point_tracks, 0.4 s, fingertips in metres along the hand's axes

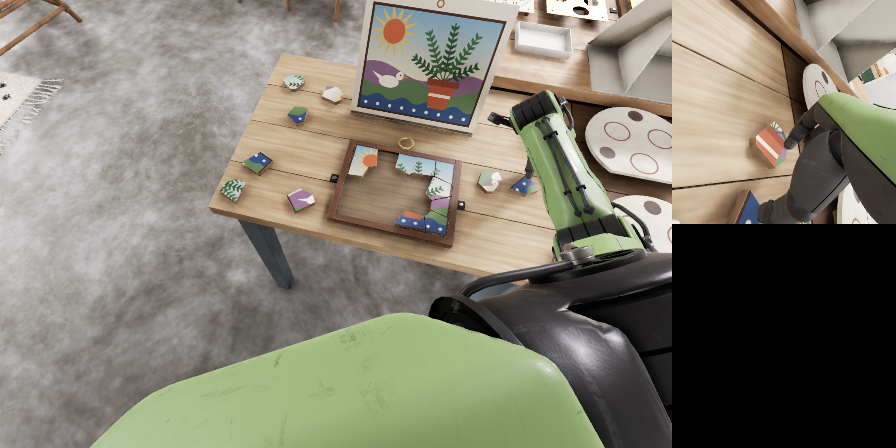R 486 -143 777, 25 64 73, 78 -58 25, 43, tips 15 7 124, 14 86 125, 7 44 74, -10 40 66. Base. Head -17 64. Camera 681, 0 -43 -90
0: (551.8, 118.5, 0.690)
1: (531.7, 169.9, 0.769)
2: (548.3, 155.6, 0.785)
3 thumb: (0.015, 0.007, 0.124)
4 index: (0.014, 0.086, 0.125)
5 middle: (0.007, 0.044, 0.074)
6 ring: (-0.010, 0.040, 0.066)
base: (0.000, 0.000, 0.000)
head: (-0.302, 1.121)

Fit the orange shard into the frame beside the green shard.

0: (571.5, 107.7, 0.694)
1: (547.5, 159.6, 0.775)
2: (564.4, 146.3, 0.790)
5 middle: (0.007, 0.044, 0.073)
head: (-0.303, 1.121)
